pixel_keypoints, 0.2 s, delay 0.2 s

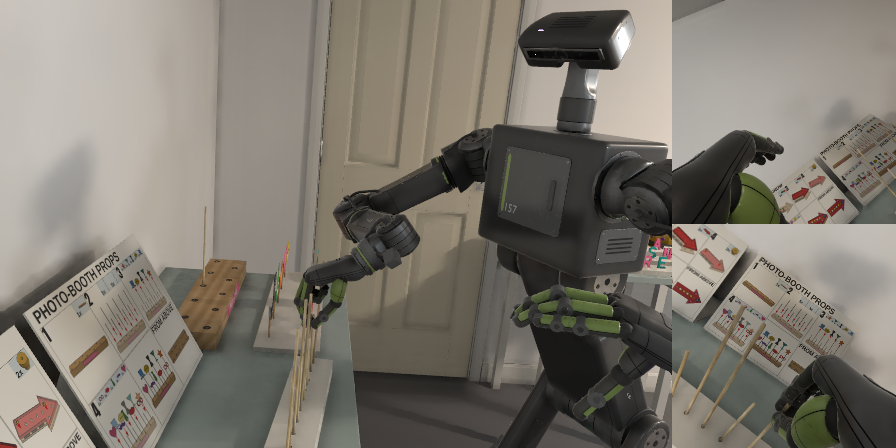R -44 179 1072, -30 94 13, -95 -29 -11, 0, tips 15 41 123, 16 57 126, 4 48 121, -10 40 66, -22 38 59. L 225 140 602, -78 47 41, 52 86 0, 96, tips 15 12 123, 21 -106 124, 4 -106 125, -13 -107 122, -28 -104 102. Base. Camera 1371, 8 -97 -24

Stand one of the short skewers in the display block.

R471506532458598531447594530t501502500i500500500m500500501r500500500l500500500 L834629500 B500500500
